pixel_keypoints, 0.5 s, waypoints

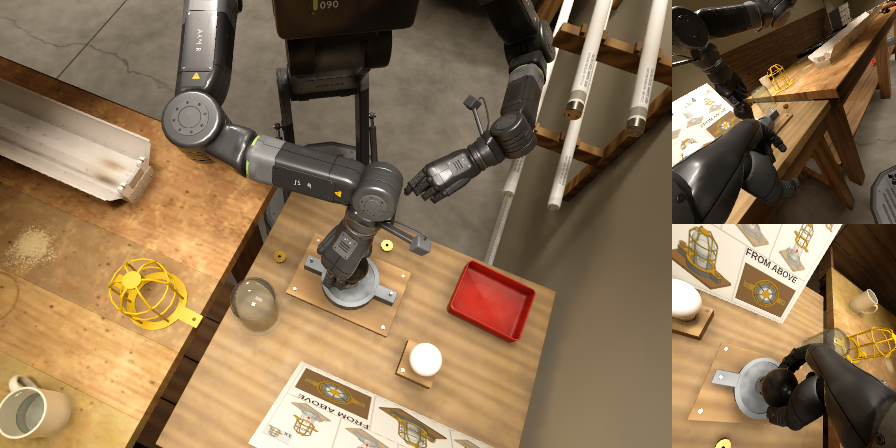R 32 80 880, 13 22 97, -66 75 -8, 53, tips 15 13 125, 24 81 126, 6 81 126, -10 40 64, -21 39 58. L 182 -80 1016, -39 38 84, 80 -32 51, 27, tips 15 -18 124, 16 -76 125, 6 -44 74, -10 -40 66, -22 -39 60. Base. Camera 947, 4 -40 -91

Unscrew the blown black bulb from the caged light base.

R517554498520540502512583499t501518497i499490499m500490498r500500496l501501496 L613405500589440502572450498i500500500m500500500r500500500l501500499 B500500500
